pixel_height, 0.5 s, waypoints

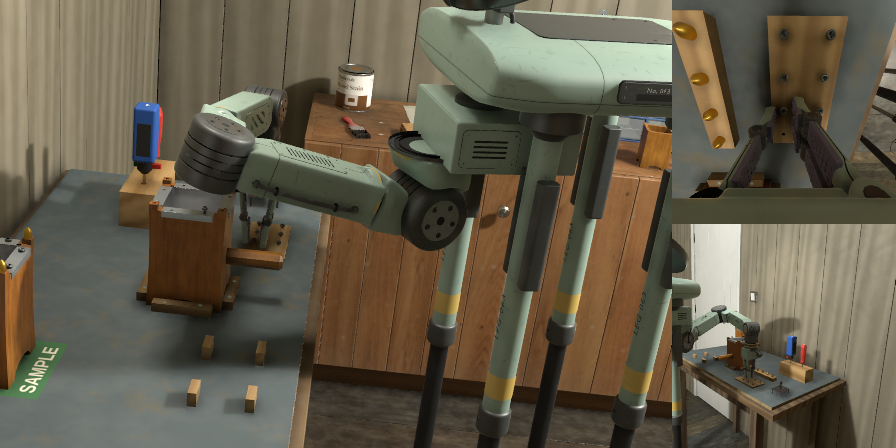R -72 773 1727, 0 100 0, 100 0 -4, 20. Base. Camera 816, 4 39 92, 99 -10 0

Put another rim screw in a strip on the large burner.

R254233043500500501480
